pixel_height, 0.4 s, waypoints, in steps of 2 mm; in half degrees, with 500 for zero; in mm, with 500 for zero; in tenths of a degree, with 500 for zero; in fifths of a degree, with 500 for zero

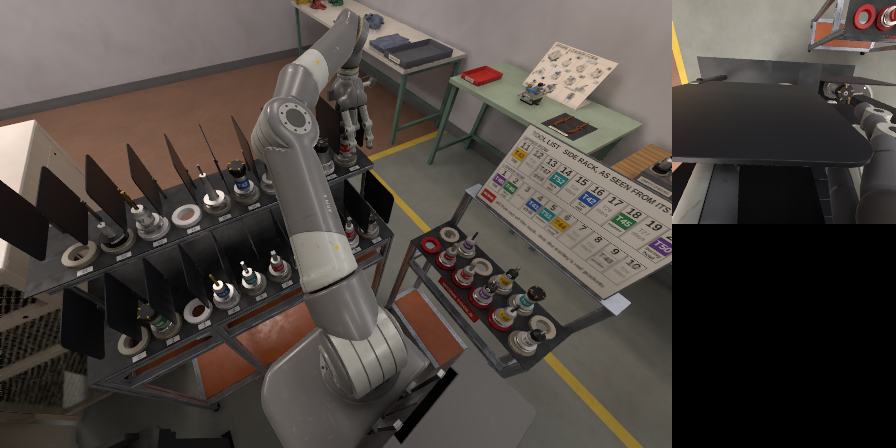R 34 522 800, 0 100 0, 49 0 -87, 9, tips 0 -17 175, 30 95 176, 0 15 178, -30 94 177. Base. Head -40 52. Camera 1842, 0 79 61, 100 0 0

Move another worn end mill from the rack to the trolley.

R347099715501500500491t500525487i500500500m500461477r500500500 B500500500
